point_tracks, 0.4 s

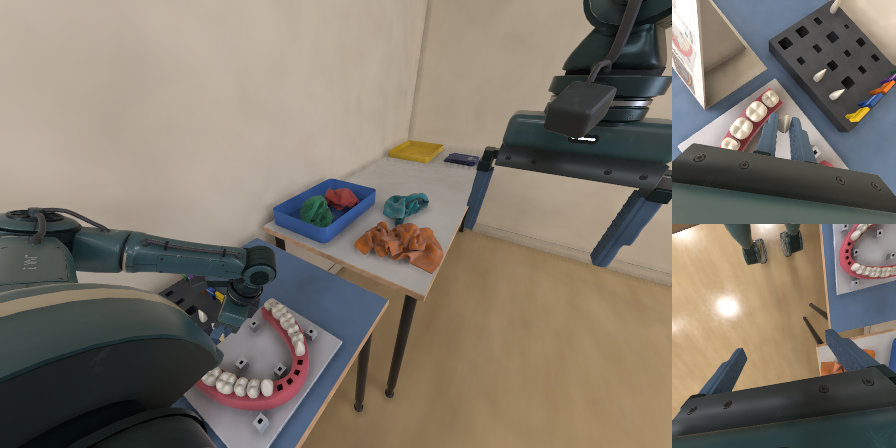R 219 10 275, 0 85 52, -82 -30 49, 110. L -264 234 553, -56 74 38, -11 -52 85, 17. Base. Camera 645, 0 -85 -52
0: (587.0, 116.4, 0.213)
1: (609.1, 252.8, 0.243)
2: (467.2, 215.4, 0.307)
10: (239.8, 293.3, 0.508)
11: (220.2, 319.8, 0.569)
12: (215.2, 334.2, 0.537)
base: (0.000, 0.000, 0.000)

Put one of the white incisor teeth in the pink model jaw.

0: (587.2, 116.5, 0.213)
1: (609.2, 252.9, 0.243)
2: (467.2, 215.4, 0.307)
10: (283.2, 299.6, 0.493)
11: (256.4, 331.6, 0.542)
12: (256.5, 345.1, 0.515)
